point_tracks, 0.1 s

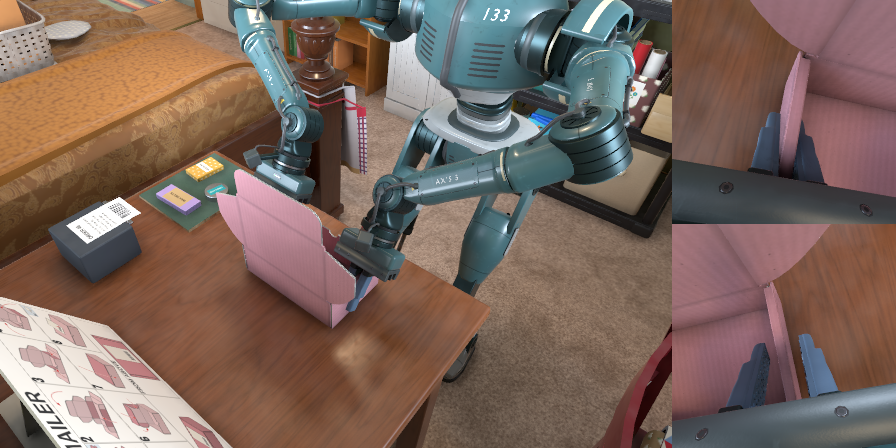R -131 6 953, -34 89 30, -76 -45 47, 30. L 22 138 873, -38 90 23, -77 -44 47, 9. Base. Camera 724, 0 -73 -68
0: (286.7, 168.7, 0.917)
1: (276.8, 231.7, 0.942)
2: (258.9, 220.1, 0.965)
10: (373.9, 240.4, 0.846)
11: (340.8, 296.3, 0.880)
12: (353.6, 304.7, 0.867)
base: (0.000, 0.000, 0.000)

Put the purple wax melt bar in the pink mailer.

0: (274.6, 147.1, 0.891)
1: (270.6, 210.6, 0.934)
2: (256.1, 198.0, 0.962)
10: (374.0, 240.7, 0.847)
11: (341.4, 296.8, 0.880)
12: (352.9, 304.4, 0.868)
